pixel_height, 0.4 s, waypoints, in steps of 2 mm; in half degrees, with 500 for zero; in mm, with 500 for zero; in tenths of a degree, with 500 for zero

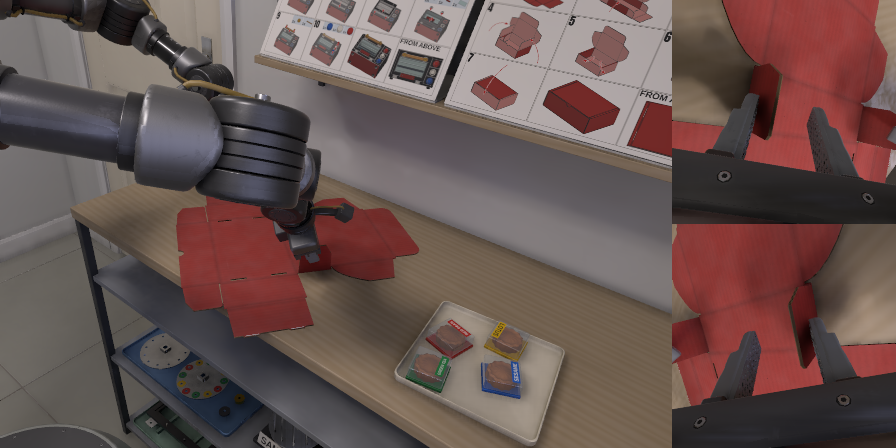R -12 553 825, 19 81 55, 26 50 -82, 45. L -79 553 1031, 61 75 -26, 25 -50 -83, 45. Base. Camera 1417, 4 52 85, 100 -7 0

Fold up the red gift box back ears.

R304238426508500502499 L287205426492500498499 B500500500
